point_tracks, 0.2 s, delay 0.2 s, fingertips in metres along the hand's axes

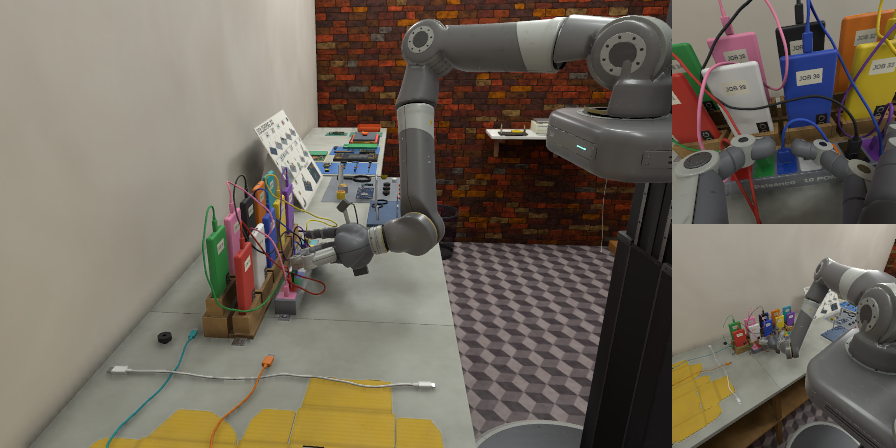R -90 77 1147, -95 23 22, 19 -17 97, 17, tips 0 -22 158, 30 125 157, 0 18 160, -30 128 154. Base. Camera 1338, -1 -94 -34
0: (346.2, 246.3, 1.120)
1: (291.8, 260.2, 1.129)
2: (296.3, 256.3, 1.165)
3 thumb: (0.000, -0.022, 0.158)
4 index: (0.030, 0.125, 0.157)
5 middle: (0.000, 0.018, 0.160)
6 ring: (-0.030, 0.128, 0.154)
base: (0.000, 0.000, 0.000)

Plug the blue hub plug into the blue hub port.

0: (346.7, 246.1, 1.119)
1: (292.0, 260.2, 1.125)
2: (296.4, 256.0, 1.162)
3 thumb: (0.000, -0.024, 0.158)
6 ring: (-0.030, 0.122, 0.159)
